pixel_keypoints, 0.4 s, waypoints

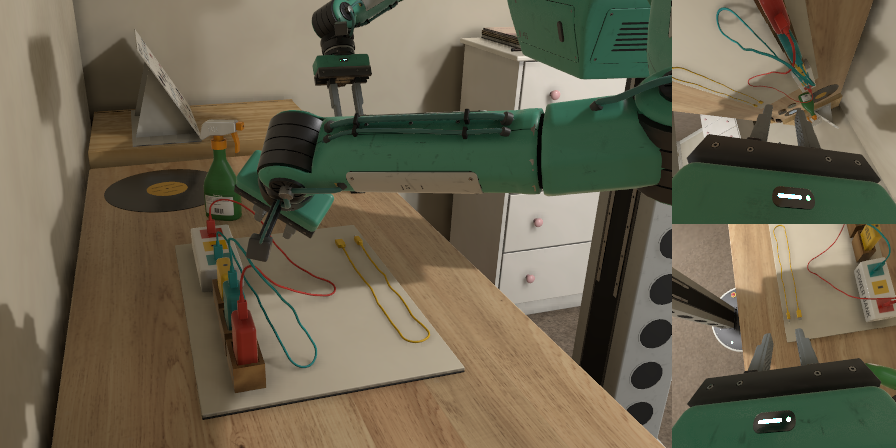R 26 -224 1357, 15 97 -18, -96 10 -25, 34. L -81 -4 895, -19 33 92, -85 -52 2, 34. Base. Camera 591, 0 -92 -40

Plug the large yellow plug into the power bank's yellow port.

R503253500 L473388590454421585469469571 B500500500
